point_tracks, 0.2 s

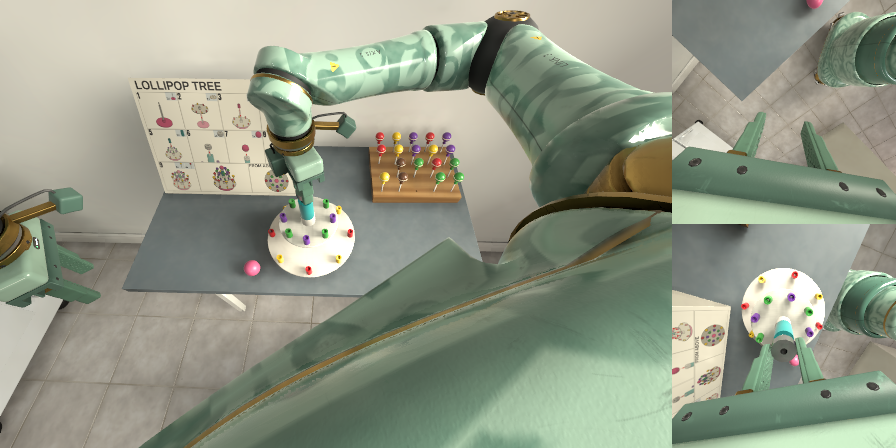R -64 -65 513, 1 51 86, 47 76 -45, 31. L -396 90 419, 0 50 86, 57 71 -42, 48. Base. Head -33 60. Camera 641, 0 -51 -86
0: (292.9, 141.3, 0.409)
1: (296.6, 180.3, 0.524)
2: (307.6, 198.8, 0.501)
10: (0.9, 247.6, 0.316)
11: (87.5, 297.8, 0.405)
12: (80.0, 263.3, 0.434)
base: (0.000, 0.000, 0.000)
head: (-0.583, 1.040)

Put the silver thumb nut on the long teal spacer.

0: (293.9, 144.3, 0.415)
1: (298.4, 183.9, 0.528)
2: (307.2, 198.7, 0.509)
10: (0.9, 247.6, 0.316)
11: (87.5, 297.8, 0.405)
12: (80.0, 263.3, 0.433)
head: (-0.580, 1.041)
